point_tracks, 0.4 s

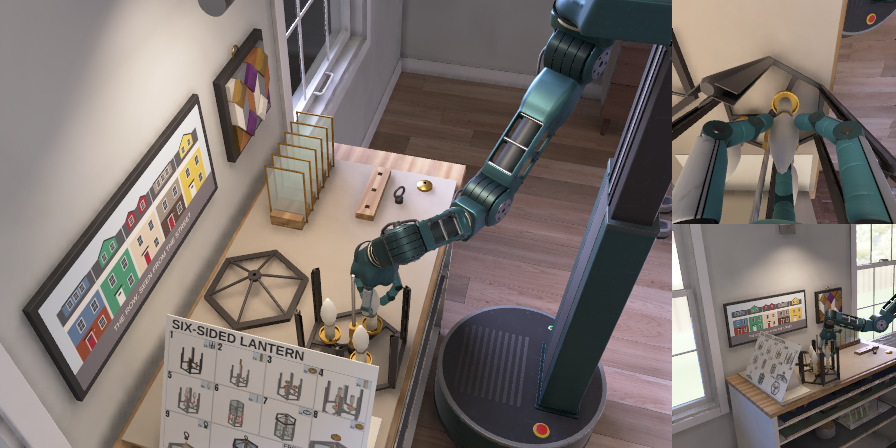R 79 167 1434, -1 72 69, 65 53 -54, 30, tips 0 -23 152, 20 11 152, -21 12 152. Base. Camera 2116, -3 -70 -71
0: (374.3, 262.6, 1.351)
1: (363.6, 293.4, 1.448)
2: (379.5, 307.3, 1.421)
3: (0.000, -0.023, 0.152)
4: (0.020, 0.011, 0.152)
5: (-0.021, 0.012, 0.152)
base: (0.000, 0.000, 0.000)

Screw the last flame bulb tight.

0: (373.8, 262.5, 1.351)
1: (361.6, 293.8, 1.448)
2: (380.8, 307.2, 1.421)
3: (0.000, -0.025, 0.152)
4: (0.022, 0.013, 0.152)
5: (-0.023, 0.014, 0.153)
